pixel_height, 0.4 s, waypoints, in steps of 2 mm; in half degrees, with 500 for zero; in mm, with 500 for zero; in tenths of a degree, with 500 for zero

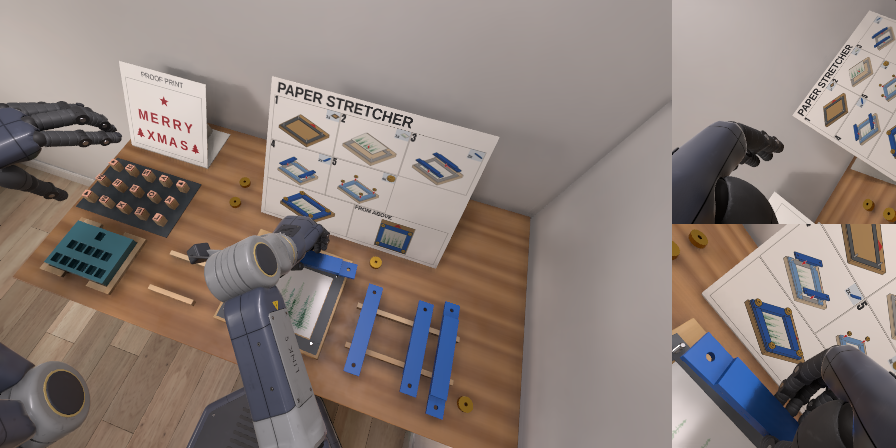R -44 577 237, 22 97 -5, 20 0 98, 26, tips 16 26 124, 21 67 126, 4 67 126, -12 62 122, -28 62 109. L -334 366 279, 24 87 44, -69 47 -54, 96, tips 15 12 123, 21 -106 124, 4 -106 125, -13 -107 122, -28 -104 102. Base. Camera 1470, 3 88 47, 100 -4 0

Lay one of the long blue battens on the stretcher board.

R293252434500517500485t500509498i500494499m501496498r500498499l500500500 L082164552 B500500500
